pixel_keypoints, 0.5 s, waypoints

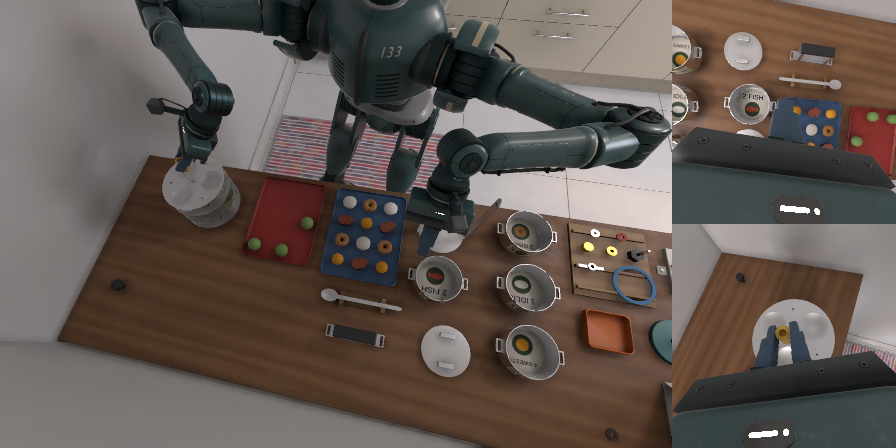R -371 -146 727, -62 48 62, -29 -87 39, 17. L 175 50 607, -10 77 63, -95 -27 17, 0. Base. Camera 833, -6 -37 -93

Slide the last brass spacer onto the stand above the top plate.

R359364515343420515341406511 L605462500580532501593539499 B500500500
